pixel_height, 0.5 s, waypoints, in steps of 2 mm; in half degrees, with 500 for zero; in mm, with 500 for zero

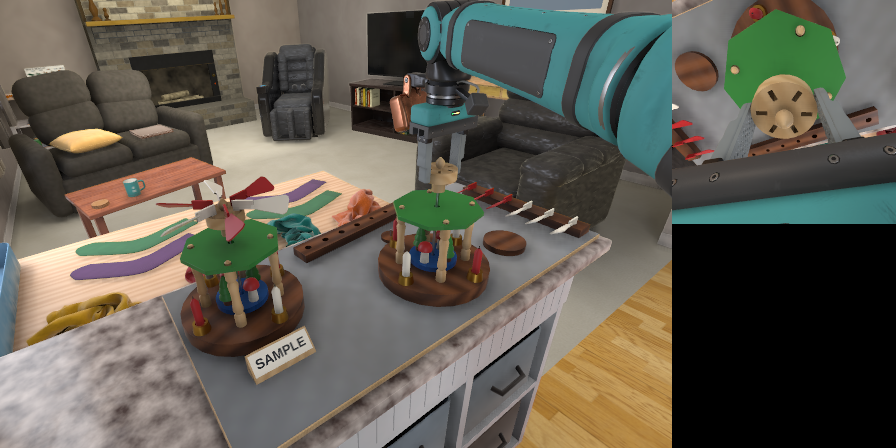R 174 254 646, 0 100 1, -87 0 -50, 61. Camera 1350, -3 48 88, 100 5 0

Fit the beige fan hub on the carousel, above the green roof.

R438177542500500500492
